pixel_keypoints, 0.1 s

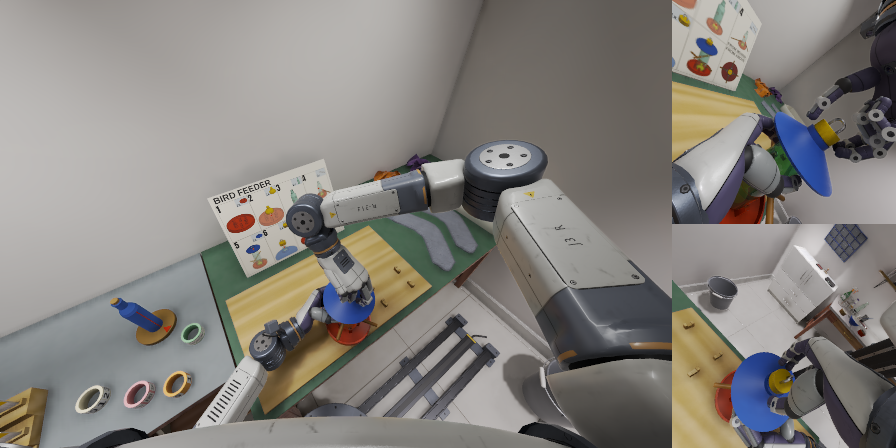R 34 156 540, 0 68 73, 76 48 -45, 49, tips 15 15 125, 24 79 125, 7 79 126, -10 40 66, -21 39 59. L 30 210 599, 100 -2 2, 3 73 -68, 54, tips 15 -11 124, 24 -80 125, 7 -80 125, -10 -43 56, -22 -42 51. Base. Head -1 47. Camera 731, 0 -68 -73

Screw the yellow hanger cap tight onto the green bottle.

R516553500504584496523606505t500506500i500495500m500494500r500499500l500500500 L465617499511632508509600491t502485498i499506499m500507499r500500500l500500500 B500500500 E501500
